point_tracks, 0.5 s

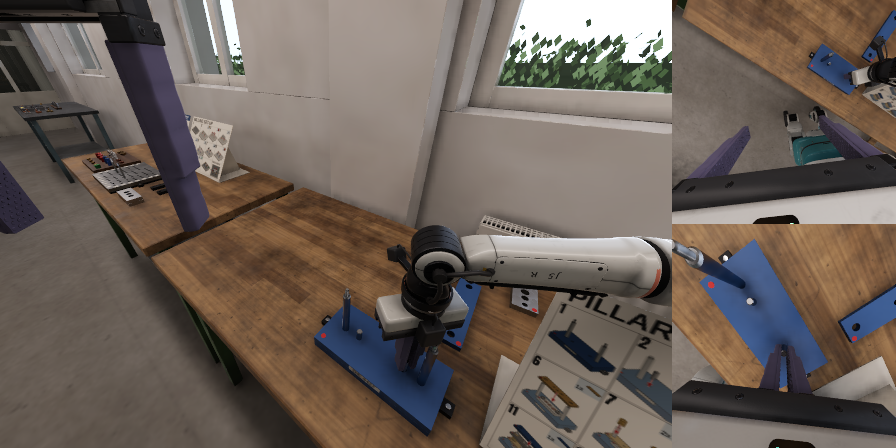R 131 256 456, 0 84 55, 98 -10 14, 11. L -183 -9 192, 0 84 55, 100 -1 2, 128. Base. Camera 527, 0 -84 -55
0: (416.1, 319.9, 0.390)
1: (397.0, 360.8, 0.454)
2: (412.3, 357.8, 0.459)
10: (-18.9, 11.3, 0.126)
11: (197.6, 210.2, 0.193)
12: (7.2, 212.2, 0.191)
base: (0.000, 0.000, 0.000)

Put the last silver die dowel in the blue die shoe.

0: (415.1, 323.9, 0.396)
1: (398.9, 363.2, 0.461)
2: (408.8, 361.3, 0.464)
10: (-18.8, 11.5, 0.126)
11: (197.6, 210.3, 0.193)
12: (7.3, 212.2, 0.191)
